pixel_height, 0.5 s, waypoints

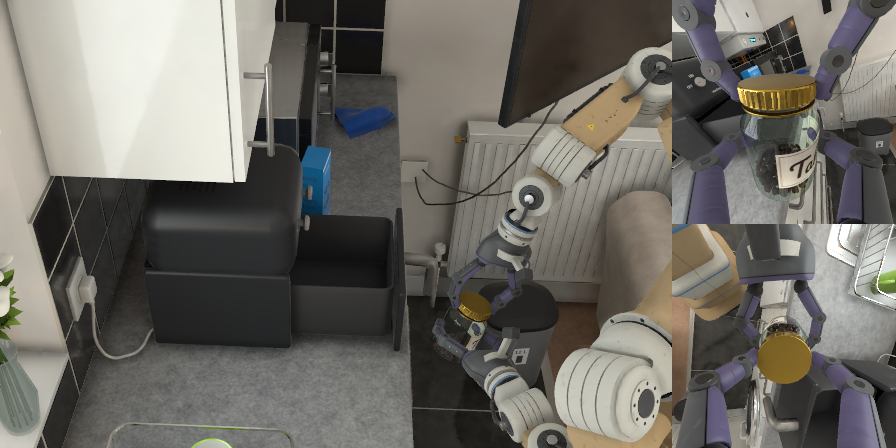R 265 1025 994, -31 94 -15, -94 -33 -12, 53, tips 0 -35 146, 0 35 146. L 246 1084 995, -30 19 94, 92 33 23, 58, tips 0 35 145, 0 -39 146. Camera 1256, 2 65 76, 100 -2 0

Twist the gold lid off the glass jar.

R475303232500500500485t500530490i500458483 L460326172500500500514t500511500i500491500
